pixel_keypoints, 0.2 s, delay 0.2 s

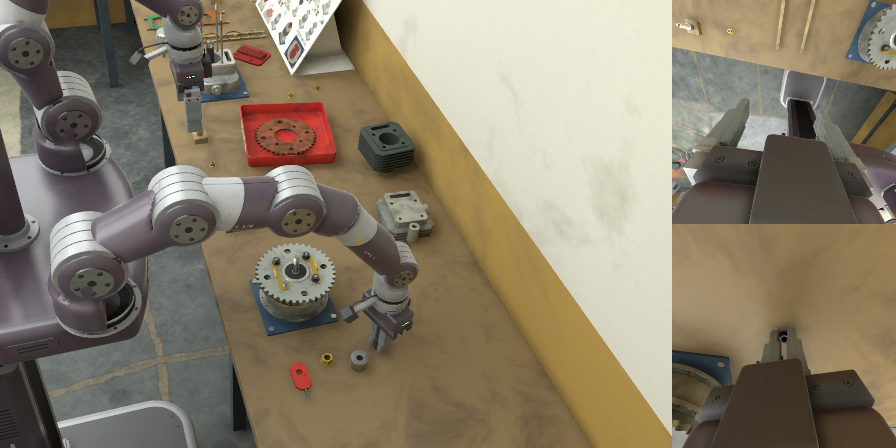R 86 232 1482, -9 72 69, 63 57 -52, 12. L -288 -224 1483, -8 71 70, 32 68 -66, 94. Base. Camera 1199, 9 -72 -69

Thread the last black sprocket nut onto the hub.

R552610495540664493547674497 L350250500 B500500500
